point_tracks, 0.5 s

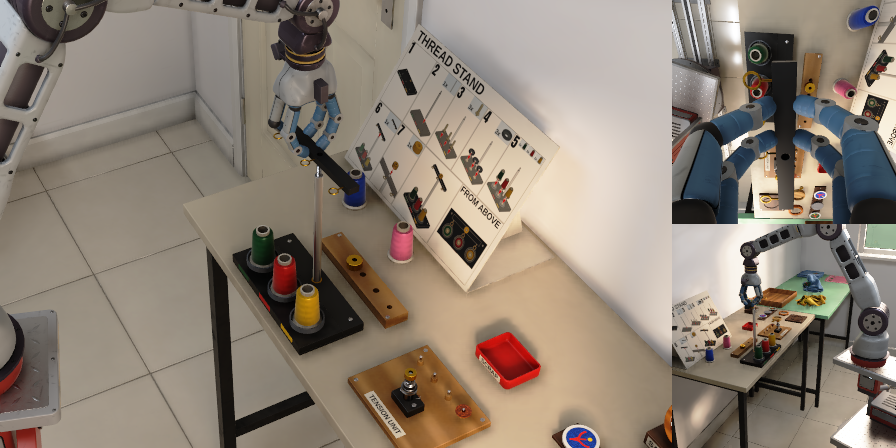R -47 -132 1754, -1 74 67, 83 -36 42, 13, tips 18 -13 145, 18 16 146, -18 15 146, -18 -14 146. Camera 1363, 3 -75 -66
0: (304.4, 75.5, 1.674)
1: (295.8, 142.5, 1.747)
2: (313.6, 135.5, 1.761)
3: (0.018, -0.013, 0.145)
4: (0.018, 0.016, 0.146)
5: (-0.018, 0.015, 0.146)
6: (-0.018, -0.014, 0.146)

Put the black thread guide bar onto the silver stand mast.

0: (303.4, 81.4, 1.683)
1: (298.6, 146.0, 1.761)
2: (309.6, 141.6, 1.769)
3: (0.018, 0.014, 0.129)
4: (0.018, -0.025, 0.120)
5: (-0.018, -0.024, 0.120)
6: (-0.018, 0.025, 0.120)
